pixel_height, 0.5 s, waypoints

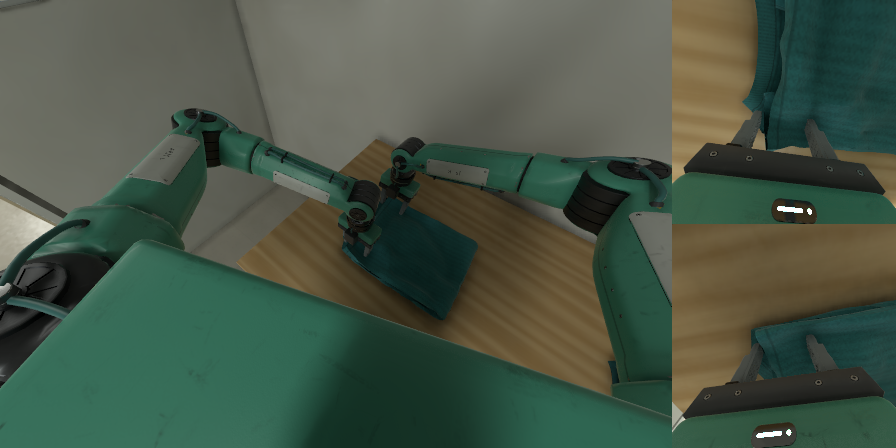R 192 605 465, 1 100 -2, 76 -2 -65, 65. L 63 603 312, 2 100 -2, 76 -2 -65, 65. Base. Head 18 57. Camera 633, 0 84 54, 100 0 0

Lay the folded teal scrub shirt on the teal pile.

R391205019495500495500 L355245021495500495500 B500500500
